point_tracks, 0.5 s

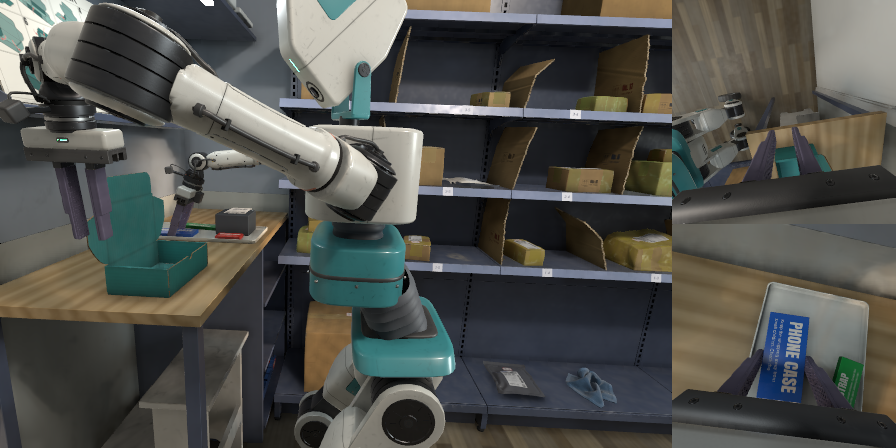R -559 22 1283, -38 90 18, -4 -21 98, 74. L -406 12 611, -3 94 33, -100 -5 3, 30. Base. Camera 339, 4 -98 -21
0: (186.3, 198.0, 1.261)
1: (170.3, 232.6, 1.237)
2: (180.7, 226.3, 1.330)
10: (77.5, 157.9, 0.571)
11: (77.2, 229.2, 0.611)
12: (106.4, 230.7, 0.610)
base: (0.000, 0.000, 0.000)

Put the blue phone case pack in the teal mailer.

0: (186.7, 193.5, 1.249)
1: (171.1, 228.3, 1.227)
2: (180.6, 222.6, 1.314)
10: (77.4, 157.9, 0.571)
11: (77.2, 229.2, 0.611)
12: (106.3, 230.7, 0.610)
